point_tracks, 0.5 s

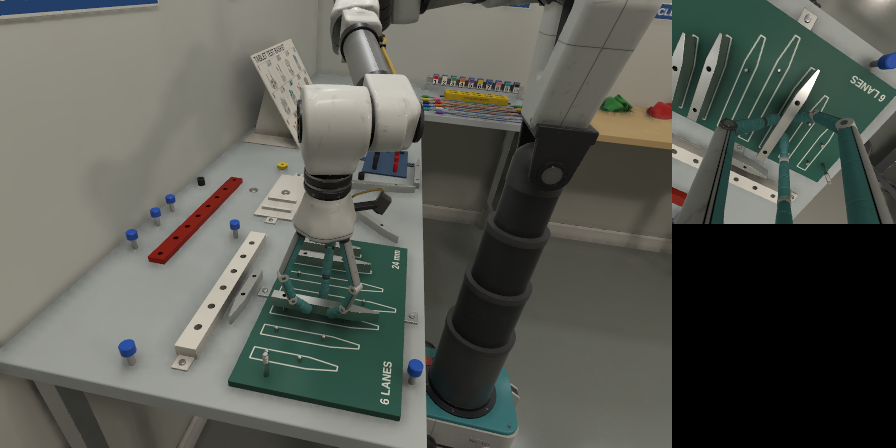R -23 123 601, -6 82 57, -18 55 -81, 23, tips 0 -12 201, 17 11 200, -18 11 200. Base. Camera 473, 7 -84 -54
0: (323.6, 240.7, 0.533)
1: (323.1, 292.4, 0.619)
2: (317.3, 312.3, 0.584)
3: (0.000, -0.012, 0.201)
4: (0.017, 0.011, 0.200)
5: (-0.018, 0.011, 0.200)
base: (0.000, 0.000, 0.000)

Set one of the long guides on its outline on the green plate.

0: (323.0, 244.6, 0.540)
1: (322.1, 298.6, 0.619)
2: (318.7, 311.7, 0.596)
3: (0.000, 0.010, 0.193)
4: (0.013, -0.005, 0.196)
5: (-0.014, -0.005, 0.197)
